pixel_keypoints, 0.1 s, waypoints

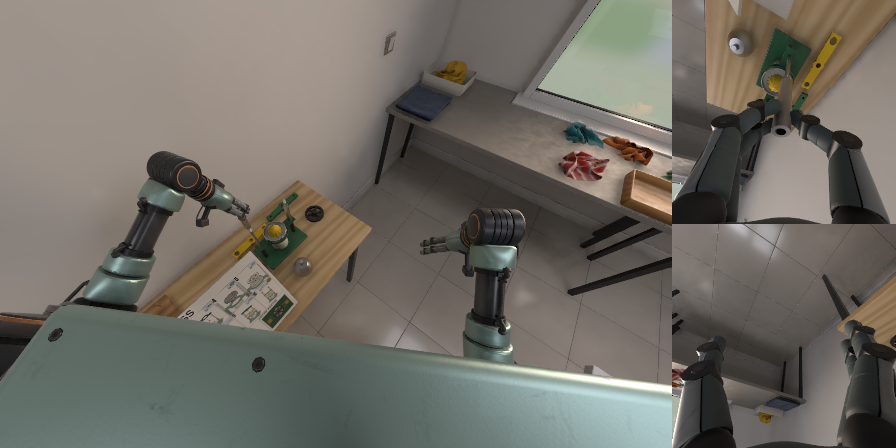R 328 74 638, 15 29 95, -98 -5 17, 126, tips 0 -75 146, 12 74 147, -12 74 147. L -297 -33 678, 13 31 94, -96 -21 20, 8, tips 0 14 145, 12 -10 147, -12 -13 146. Base. Camera 892, 0 -53 -85

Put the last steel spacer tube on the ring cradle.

R630523500t500500500i500500500m500500500 L377460512400484509406485511t500487494i500512495m500510496 B500500500
